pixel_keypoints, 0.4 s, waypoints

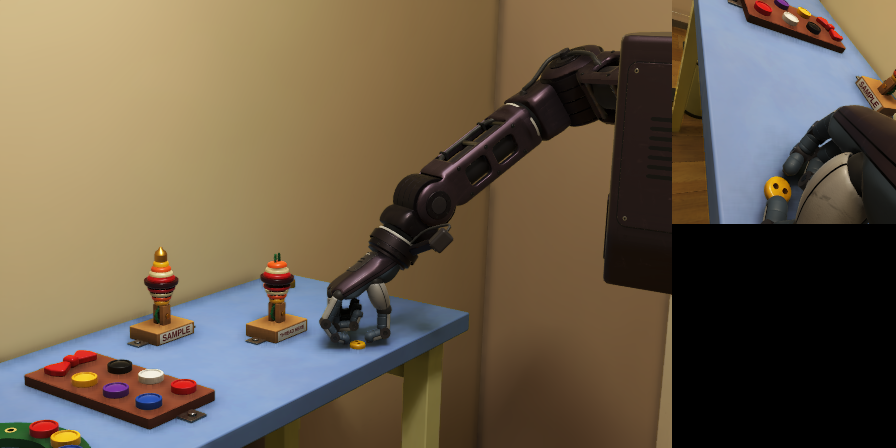R 26 150 1269, 3 100 4, -97 3 -25, 10, tips 14 24 90, 15 55 91, 5 37 62, -8 34 55, -18 33 49. Camera 424, 2 -98 -22

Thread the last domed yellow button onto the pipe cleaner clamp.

R518542501534684501507688501t500497501i499502501m500500500r500500501l500500501
